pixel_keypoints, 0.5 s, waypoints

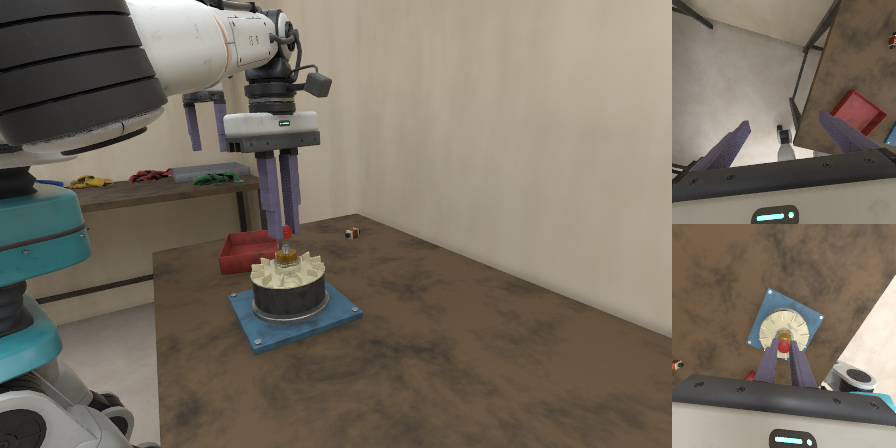R -79 6 520, 5 96 29, -71 24 -67, 20. L -348 -214 947, 5 96 29, 78 14 -61, 128. Base. Camera 292, -5 -96 -29

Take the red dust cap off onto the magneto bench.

R564410607567514586560519616 L367315500 B500500500
